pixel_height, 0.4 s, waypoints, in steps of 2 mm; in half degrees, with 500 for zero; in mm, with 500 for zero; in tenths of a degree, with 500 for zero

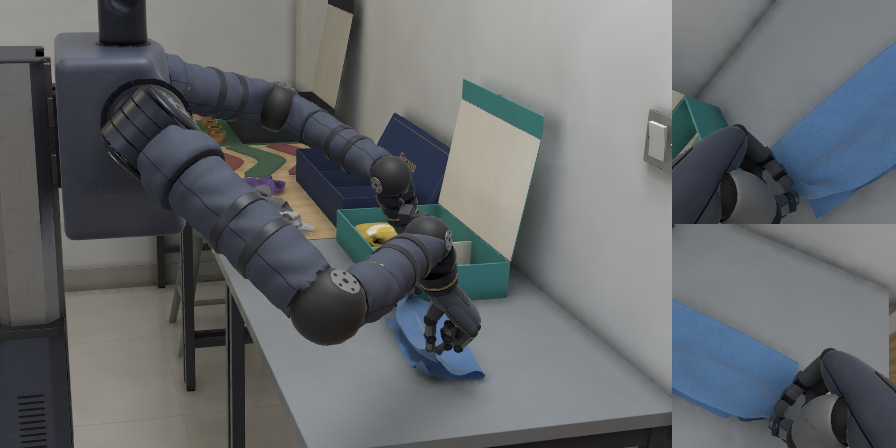R 177 695 1517, -34 91 22, 94 31 17, 0, tips 16 40 123, 17 55 124, 7 44 65, -10 42 58, -22 41 53. L 146 695 1761, -32 95 3, -94 -31 -16, 0, tips 16 -40 123, 16 -55 124, 7 -45 65, -10 -42 58, -21 -41 53. Base. Camera 1556, 1 31 95, 100 -2 0

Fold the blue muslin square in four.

R434348429500500499500t500503499i501497499m500500500r500500500l501500499 L405291429500500500500t500497499i500502500m500500500r500500500l500500500 B500500500
